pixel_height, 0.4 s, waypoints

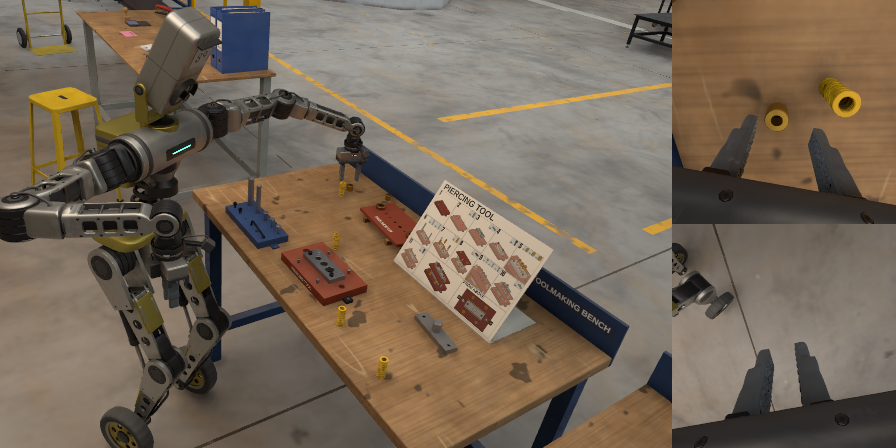R -282 841 1018, 0 100 0, 55 0 -83, 22. L 152 980 1978, 0 100 0, -95 0 -31, 51. Base. Camera 1032, 5 51 86, 99 -10 0

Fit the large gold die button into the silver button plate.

R171297191500500500500 L349181034 B500500500
